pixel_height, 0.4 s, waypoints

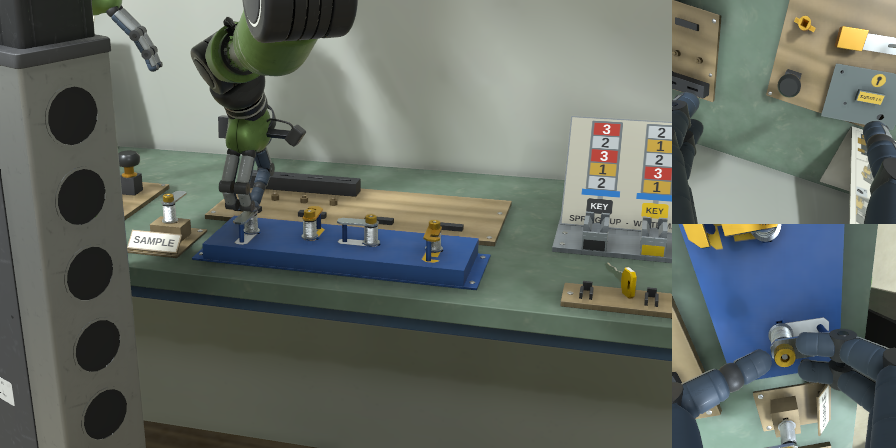R -130 497 1378, -2 100 -9, -32 -9 -94, 18, tips 0 -18 129, 12 17 130, -12 17 130. L -368 337 1613, 14 99 -2, -98 15 10, 126, tips 0 75 145, 12 -74 147, -12 -74 147. Base. Camera 552, -1 35 94, 100 1 0

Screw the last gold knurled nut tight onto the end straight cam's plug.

R250207056502463500501t500500500i500500500m500500500 L109066216 B500500500
